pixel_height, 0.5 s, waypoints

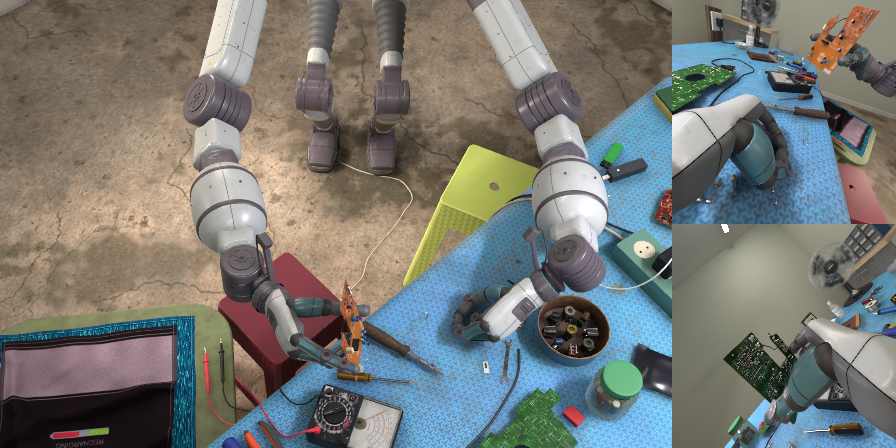R 34 1232 607, 98 5 -18, -16 -20 -97, 69, tips 21 -5 154, 21 119 155, 8 49 133. L 239 1392 732, -66 69 29, 39 -1 92, 0, tips 24 -45 133, 28 -66 136, 9 -55 84. Camera 1397, 0 83 56, 100 0 0

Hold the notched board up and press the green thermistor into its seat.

R353338166500500500485t501533502i502466502m500500499 L456318000t500498499i500503498m500500501
